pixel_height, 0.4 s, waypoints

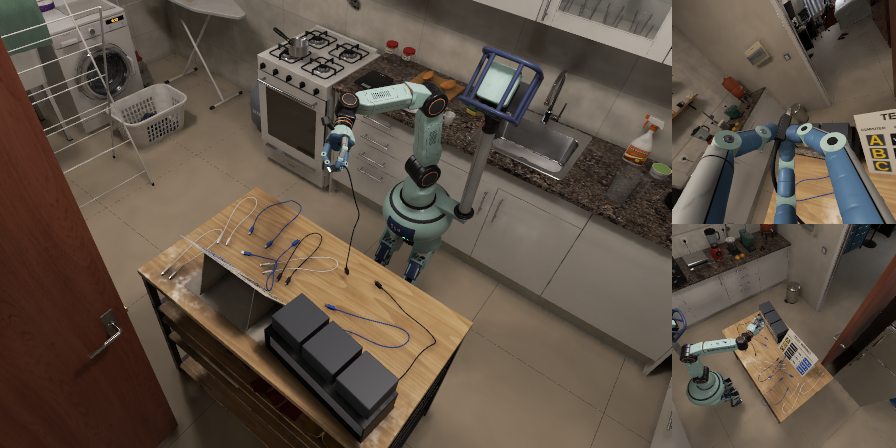R 57 945 1151, -14 25 -96, -38 88 29, 5, tips 0 -15 147, 8 5 145, -4 6 143. Base. Camera 1574, 4 72 69, 100 -6 0

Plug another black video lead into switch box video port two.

R340154661471483490507t500528482i486482487m512480486 B500500500
